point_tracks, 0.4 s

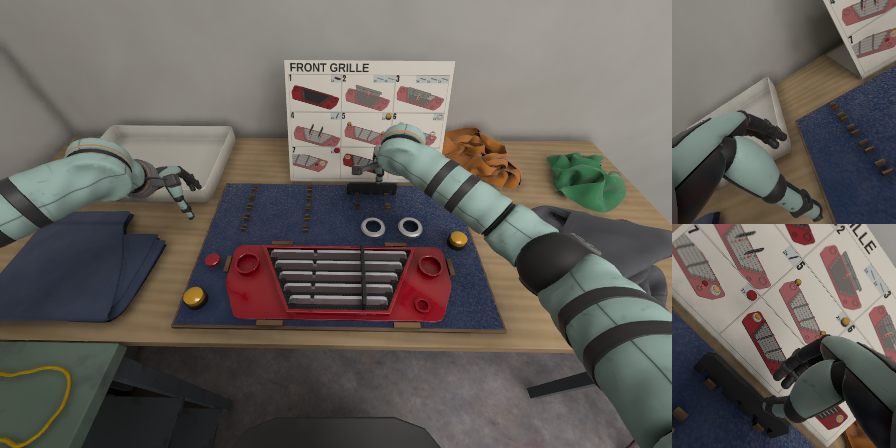R 105 -124 690, 0 51 86, 1 -86 51, 20, tips 13 23 105, 18 56 105, 3 56 105. L -312 -53 595, 21 58 79, 18 77 -61, 74, tips 12 4 105, 18 -82 106, 3 -82 105. Base. Head 0 41. Camera 540, 0 -62 -78
0: (384.0, 136.5, 0.587)
1: (377.4, 180.0, 0.680)
2: (376.3, 167.8, 0.700)
3: (0.013, 0.023, 0.105)
4: (0.018, 0.056, 0.105)
5: (0.003, 0.056, 0.105)
10: (150.7, 155.9, 0.501)
11: (188.6, 214.6, 0.567)
12: (194.5, 183.9, 0.624)
13: (0.012, 0.004, 0.105)
14: (0.018, -0.082, 0.106)
15: (0.003, -0.082, 0.105)
base: (0.000, 0.000, 0.000)
head: (-0.001, 0.722)

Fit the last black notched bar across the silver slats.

0: (383.4, 145.6, 0.603)
1: (376.9, 185.8, 0.697)
2: (376.0, 175.9, 0.714)
3: (0.013, 0.028, 0.105)
4: (0.018, 0.052, 0.105)
5: (0.003, 0.052, 0.105)
10: (150.7, 155.9, 0.501)
11: (188.7, 214.6, 0.567)
12: (194.6, 183.8, 0.624)
